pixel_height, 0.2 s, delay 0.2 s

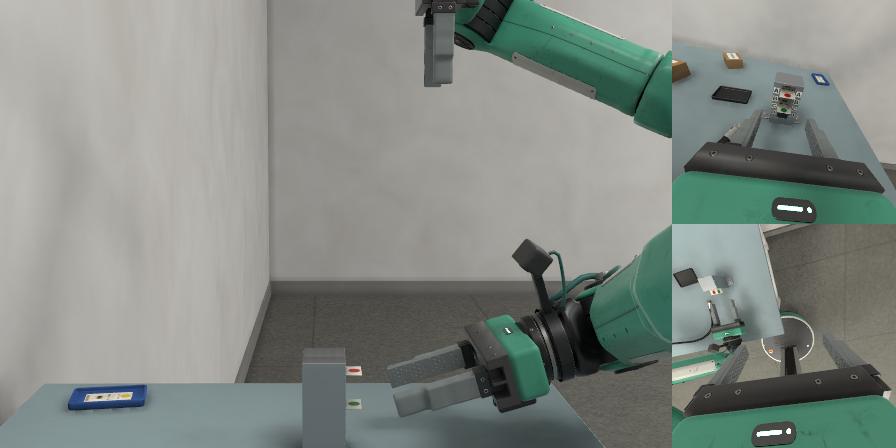R 117 -45 941, 0 100 0, 3 0 100, 110. L 65 253 717, -96 29 -1, -1 0 100, 66. Camera 315, 0 14 99, 100 0 0

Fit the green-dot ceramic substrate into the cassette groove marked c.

R436074360500500500500 L432332114500500500505
